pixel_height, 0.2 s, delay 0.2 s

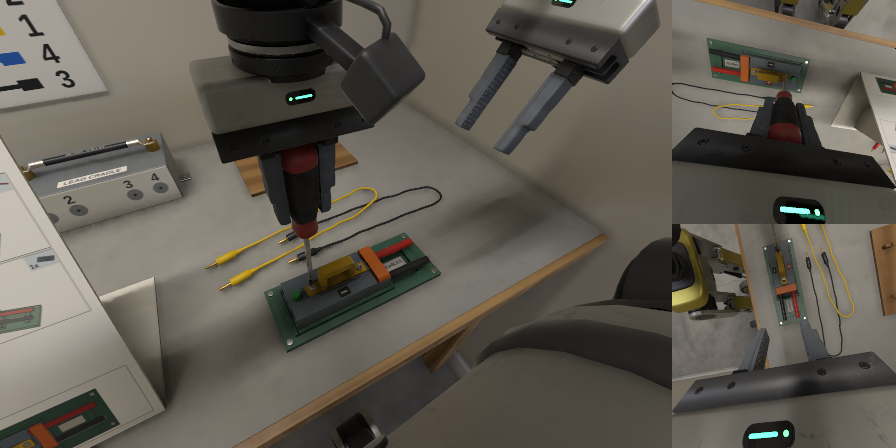R 160 153 279, -42 88 -21, -45 0 89, 44. L -31 181 195, 0 100 0, -91 0 -42, 29. Base. Head -30 47. Camera 374, 0 73 68, 100 0 0

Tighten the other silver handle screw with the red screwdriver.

R487127222 L300202194500392500471 B500500500 E500500
